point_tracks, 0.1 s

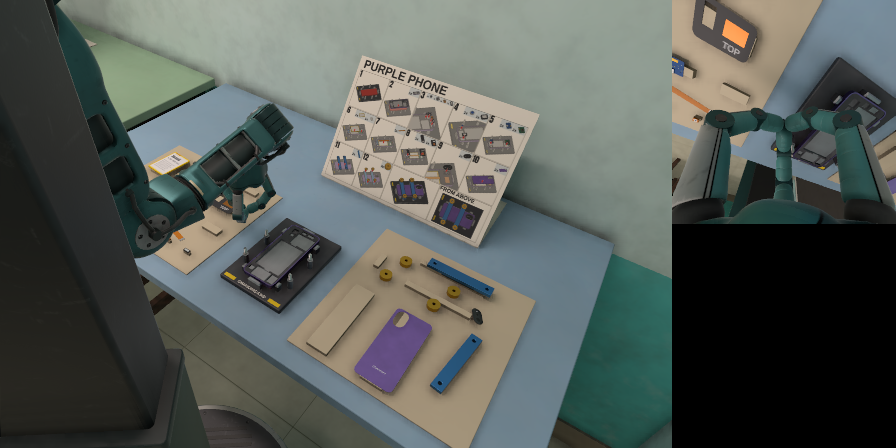R -186 -22 964, -7 73 68, 83 43 -37, 4, tips 0 -10 137, 9 5 137, -9 5 137. Base. Camera 719, 6 -73 -68
0: (240.6, 165.1, 0.882)
1: (240.2, 210.0, 0.968)
2: (249.0, 214.9, 0.960)
3: (0.000, -0.010, 0.137)
4: (0.009, 0.005, 0.137)
5: (-0.009, 0.005, 0.137)
base: (0.000, 0.000, 0.000)

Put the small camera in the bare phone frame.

0: (271.5, 170.1, 0.880)
1: (269.5, 215.3, 0.965)
2: (277.2, 219.4, 0.958)
3: (0.000, -0.007, 0.135)
4: (0.004, 0.002, 0.133)
5: (-0.004, 0.002, 0.133)
